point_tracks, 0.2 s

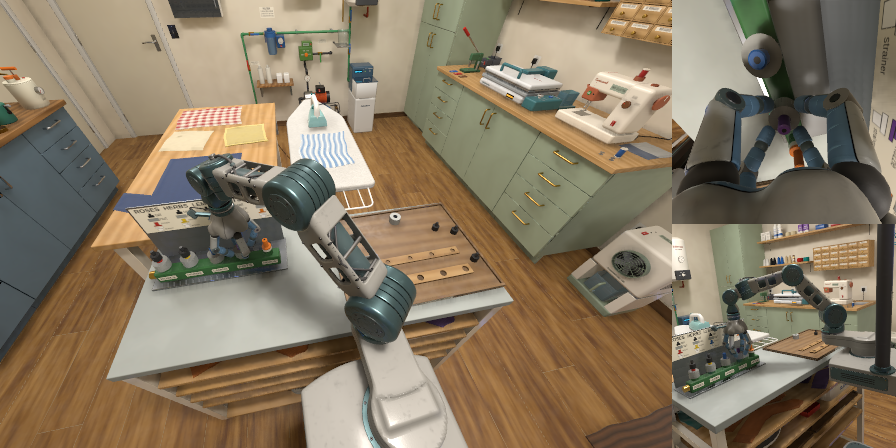R -296 72 765, 0 70 72, 78 -45 44, 44, tips 0 -31 157, 31 0 157, 0 32 157, -31 0 157. Base. Head -13 46. Camera 703, 0 -70 -72
0: (227.0, 218.9, 0.679)
1: (229.3, 251.6, 0.752)
2: (248.9, 241.4, 0.779)
3: (0.000, -0.031, 0.157)
4: (0.031, 0.000, 0.157)
5: (0.000, 0.032, 0.157)
6: (-0.031, 0.000, 0.157)
base: (0.000, 0.000, 0.000)
head: (-0.228, 0.799)

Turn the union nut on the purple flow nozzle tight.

0: (226.9, 218.6, 0.680)
1: (232.5, 254.0, 0.744)
2: (245.5, 239.0, 0.786)
3: (0.000, -0.030, 0.157)
5: (0.000, 0.031, 0.157)
6: (-0.032, 0.000, 0.157)
